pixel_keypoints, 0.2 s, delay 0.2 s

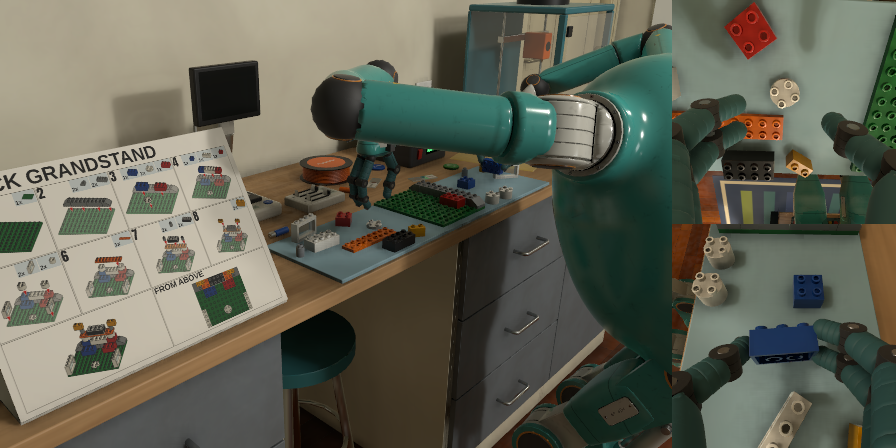R 394 -154 1557, -50 84 -21, -74 -29 60, 42, tips 0 -30 145, 12 29 146, -12 29 146. L 80 -57 1271, 0 93 38, 70 -27 66, 57, tips 0 38 146, 12 -36 147, -12 -37 147. Base. Camera 494, 0 -93 -37

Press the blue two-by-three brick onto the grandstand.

R676362505664422508647416502t500515496i500487497m500487497 L539371500551449502524463499t500500500i500500500m500500500 B500500500
